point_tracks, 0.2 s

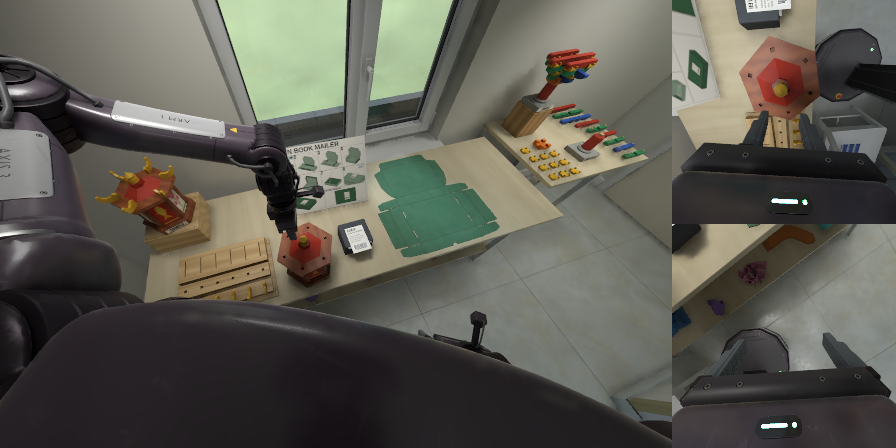R 293 315 609, 7 21 98, 97 19 -11, 110. L -127 14 652, 0 52 85, 14 84 -52, 44. Base. Camera 872, 0 -52 -85
0: (464.5, 355.4, 0.492)
1: (418.5, 333.1, 0.616)
2: (467.7, 345.1, 0.601)
10: (283.3, 203.0, 0.550)
11: (292.0, 237.3, 0.636)
12: (291.1, 218.5, 0.669)
base: (0.000, 0.000, 0.000)

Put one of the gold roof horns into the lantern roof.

0: (464.3, 355.3, 0.492)
1: (418.3, 333.0, 0.616)
2: (467.6, 345.0, 0.601)
10: (275.7, 212.4, 0.562)
11: (288.2, 244.1, 0.649)
12: (281.9, 226.7, 0.679)
